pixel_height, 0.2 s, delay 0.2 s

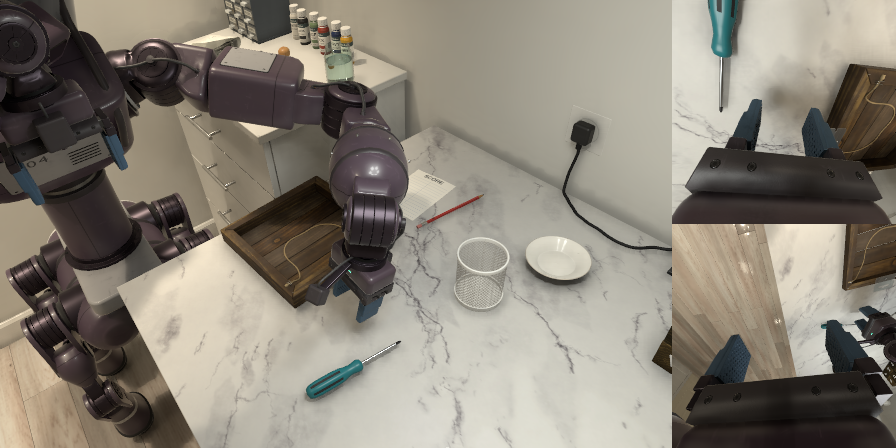R -363 335 518, 0 100 0, 81 0 59, 94. L -33 630 531, -20 98 2, -58 -14 80, 52. Camera 694, -7 66 75, 99 10 0

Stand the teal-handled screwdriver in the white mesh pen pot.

R075171359 L342321072498505491500
